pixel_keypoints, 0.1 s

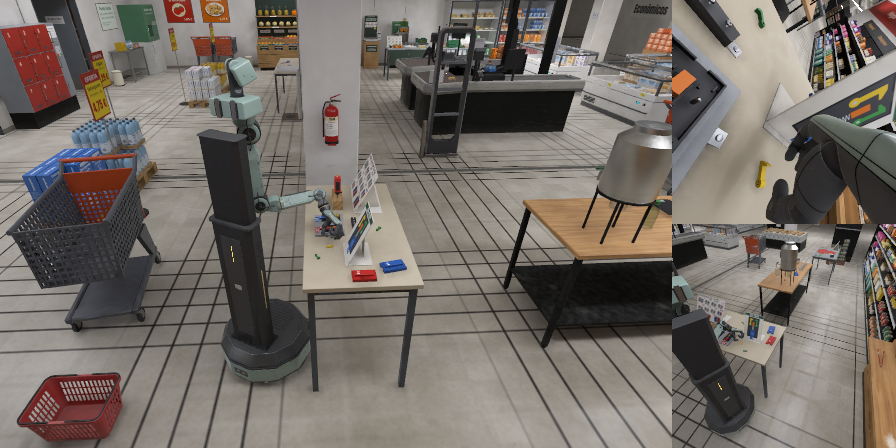R -32 86 2196, -25 97 4, 94 25 -21, 19, tips 22 30 129, 23 83 131, 8 52 89, -13 48 79. Base. Camera 2133, 0 -85 -52

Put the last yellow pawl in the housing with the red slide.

R497491504490520499497522501t500500500m500500500r500500500 B500500500
